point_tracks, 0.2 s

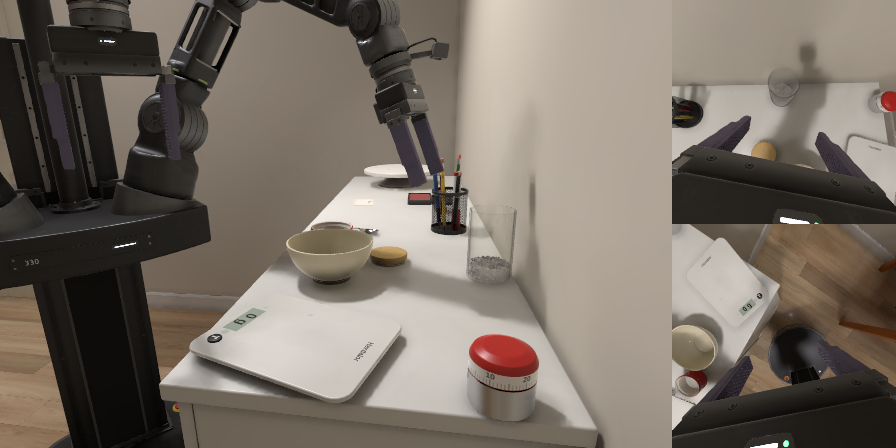R -270 -89 521, 3 96 27, -83 18 -53, 110. L 151 -87 682, 35 93 10, -44 26 -86, 110. Camera 282, -4 -96 -27
0: (105.7, 52.2, 0.489)
1: (175.8, 149.3, 0.555)
2: (62.6, 158.1, 0.486)
10: (402.0, 101.5, 0.669)
11: (415.3, 177.2, 0.626)
12: (434.8, 165.3, 0.737)

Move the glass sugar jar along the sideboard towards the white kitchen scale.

0: (105.5, 52.2, 0.489)
1: (175.7, 149.3, 0.555)
2: (62.5, 158.1, 0.486)
10: (423.7, 112.2, 0.658)
11: (449.4, 188.0, 0.614)
12: (453.5, 174.1, 0.732)
